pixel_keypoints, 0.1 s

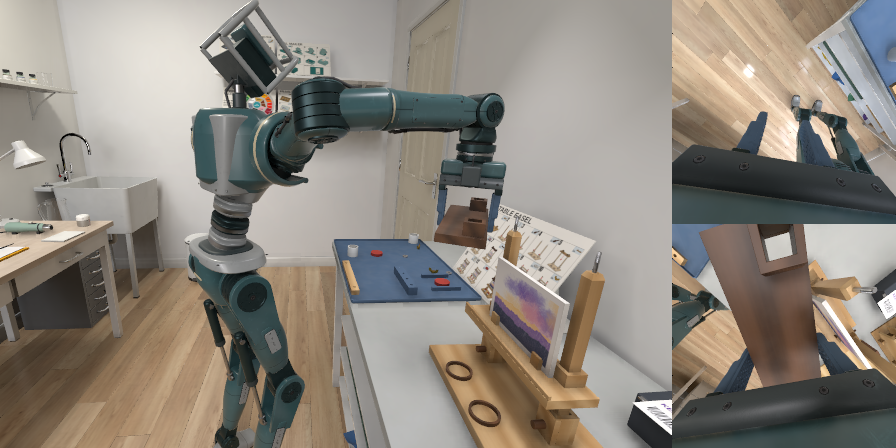R 256 -3 665, -3 96 28, 91 14 -38, 81. L -268 -198 1449, -4 96 27, 65 23 -73, 46. Base. Camera 514, 3 -96 -28

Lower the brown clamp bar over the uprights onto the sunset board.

R648392442613486432665492456 L437388500 B500500500
